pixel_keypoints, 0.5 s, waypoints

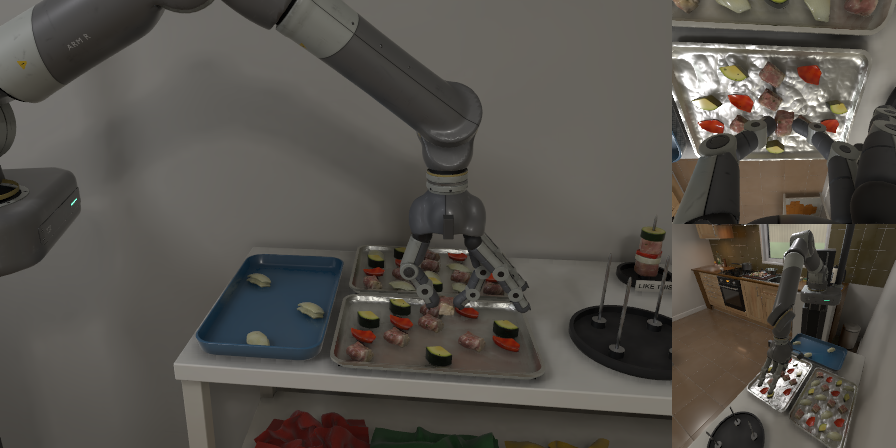R 174 112 890, 6 94 34, 99 -1 -16, 20, tips 0 -22 176, 30 117 164, 0 21 179, -30 111 168. Base. Camera 491, -1 -94 -35

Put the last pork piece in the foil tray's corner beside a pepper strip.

R667530418657645417668637439t500504499i500501500m500495499r500500500 B500500500
